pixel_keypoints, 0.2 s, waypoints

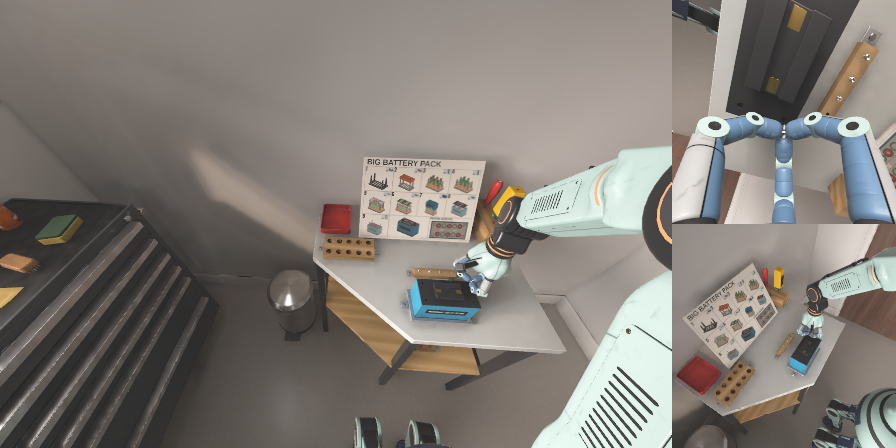R 373 161 628, 0 69 72, 21 -71 68, 6, tips 0 -11 132, 9 5 132, -10 5 132. Base. Camera 682, 0 -69 -72

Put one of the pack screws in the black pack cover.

R653550504633592508632582499t500501500i498499499m502499499
